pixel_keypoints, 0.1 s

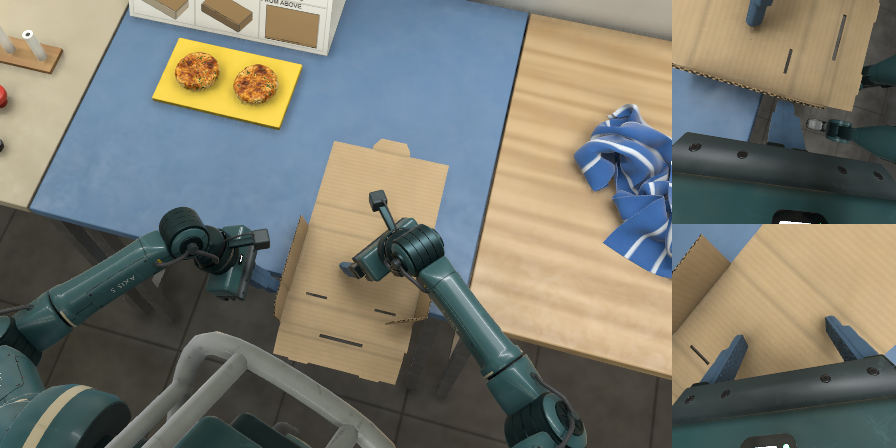R 59 42 1255, -29 2 96, 76 -60 24, 100. L -109 102 1216, 55 42 72, -19 90 -39, 0. Base. Camera 1184, -3 -40 -91

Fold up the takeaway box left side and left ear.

R556540510507570510559510509 L386571495428622498431600500 B500500500
